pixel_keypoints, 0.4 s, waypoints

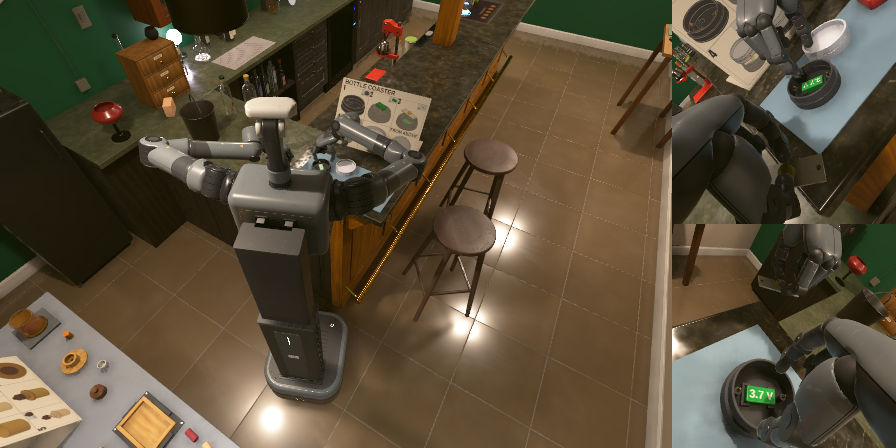R -52 -296 1586, -1 62 78, -98 -15 11, 33, tips 17 13 124, 27 80 125, 6 44 75, -13 40 67. L -232 -267 1568, 3 60 80, -77 52 -36, 4, tips 17 -30 108, 25 -56 109, 6 -45 65, -13 -42 58. Base. Camera 1131, 0 -62 -78

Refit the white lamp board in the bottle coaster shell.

R500368495507407488492395503t500476498i502523499m500500500r500500500 L445377501448410502450408499t501495498i500504498m500500500r500500500 B500500500
